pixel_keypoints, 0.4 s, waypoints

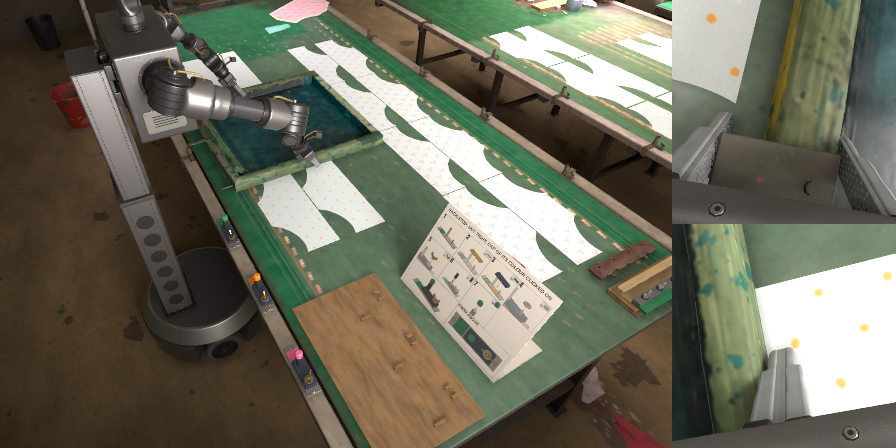R -80 -249 1942, 44 45 78, 47 62 -63, 0. L -480 -663 2350, 53 55 64, 47 44 -77, 85. Base. Camera 1960, -1 -71 -70

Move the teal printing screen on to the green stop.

R465383502 L389276498407305501402299496 B500500500
